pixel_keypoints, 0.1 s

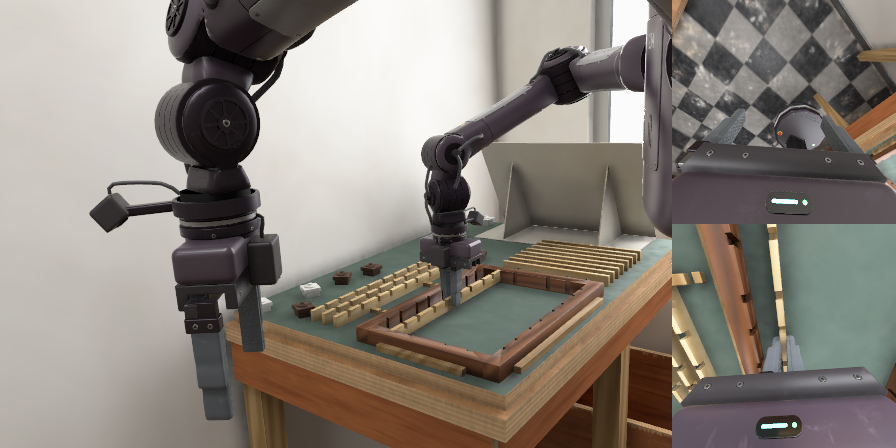R 227 146 1160, 8 97 22, 73 9 -67, 7. L -85 123 510, 8 97 22, 8 -22 97, 110. Base. Camera 462, -8 -97 -22

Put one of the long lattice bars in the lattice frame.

R612522500605607505623613496 L385511500
